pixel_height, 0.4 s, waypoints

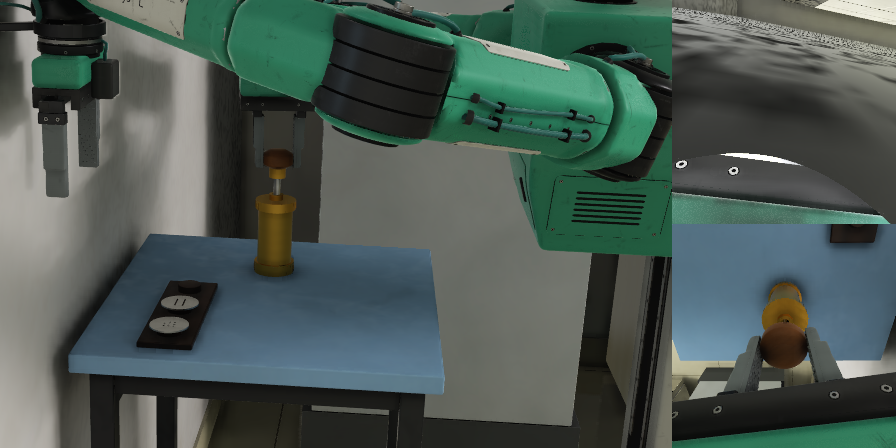R -66 387 1557, 0 100 0, -99 0 -13, 42. L -255 297 1110, 0 100 0, 4 0 100, 110. Camera 557, 1 30 96, 100 -4 0

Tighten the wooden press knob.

R277157170499486500515 L073169260
